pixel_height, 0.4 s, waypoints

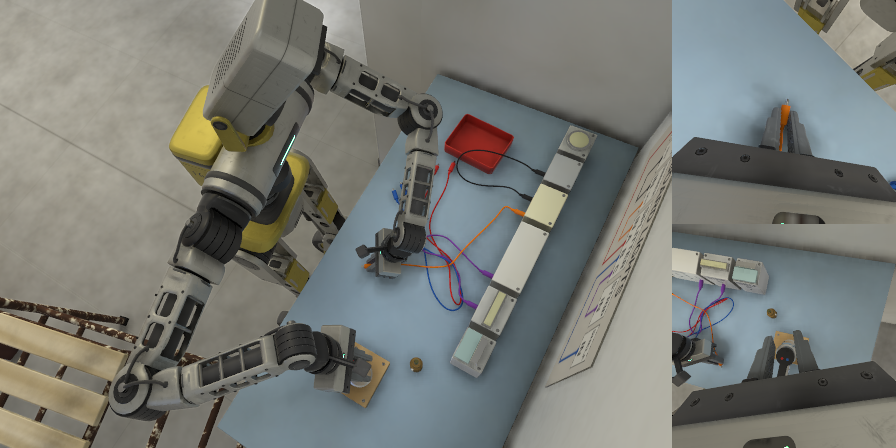R -89 1006 137, 45 89 -5, -12 0 -99, 27. L -86 1254 427, -47 88 2, 2 -1 100, 11. Base. Camera 1274, -13 91 40, 99 14 0

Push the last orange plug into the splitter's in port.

R363367268 L389255076500450500489 B500500500
